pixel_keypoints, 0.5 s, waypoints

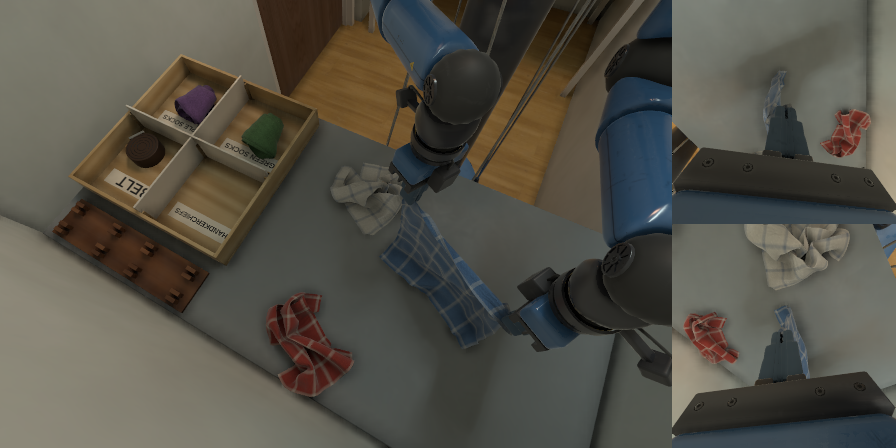R 126 -51 562, -4 42 90, 85 -46 26, 2. L 258 140 478, -5 43 90, -85 46 -26, 2. Base. Camera 731, -4 -37 -93

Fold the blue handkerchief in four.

R606387558578454547591445548 L740606571682636559691627555 B500500500
